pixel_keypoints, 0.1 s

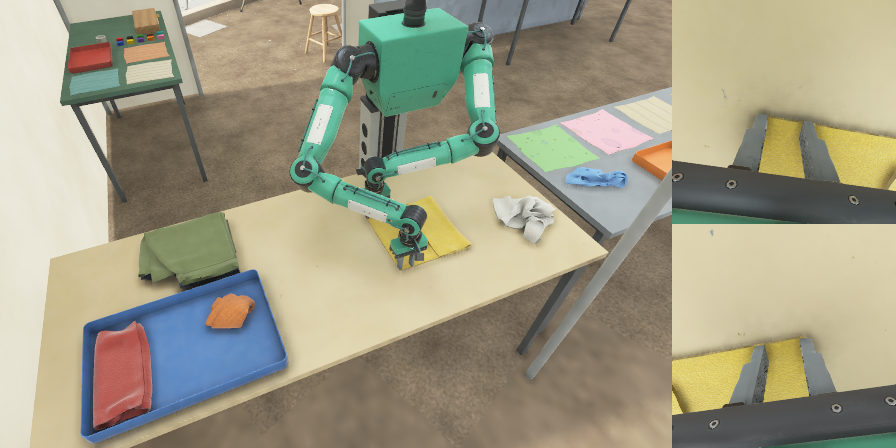R 233 134 1365, 2 70 72, -94 26 -23, 32. L 138 -39 1537, 2 70 72, 94 -26 23, 32. Base. Camera 1870, -2 -70 -72

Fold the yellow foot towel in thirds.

R572523502574557502562561503 L537448502541482501531486503 B500500500
